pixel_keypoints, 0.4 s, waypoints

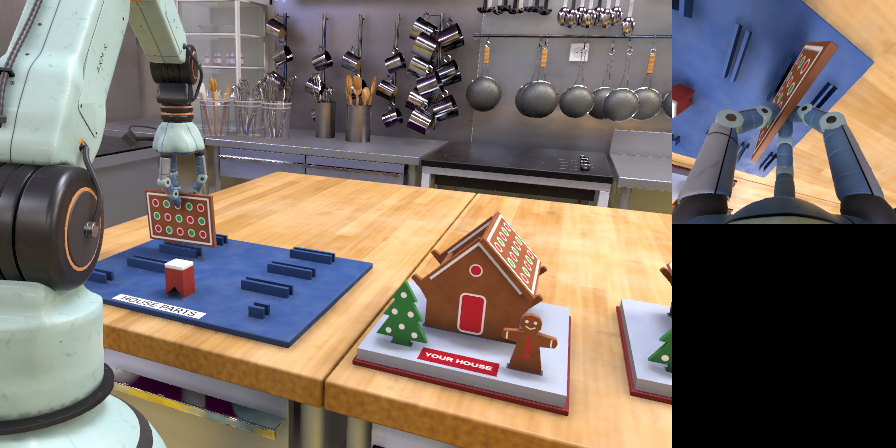R -304 -52 1079, -3 96 28, 39 -25 89, 5, tips 0 -14 146, 7 6 144, -6 6 145. Base. Camera 385, 3 -96 -28

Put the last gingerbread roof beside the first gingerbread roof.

R369326449367424458373420455t500509496i494495496m507494495 B500500500
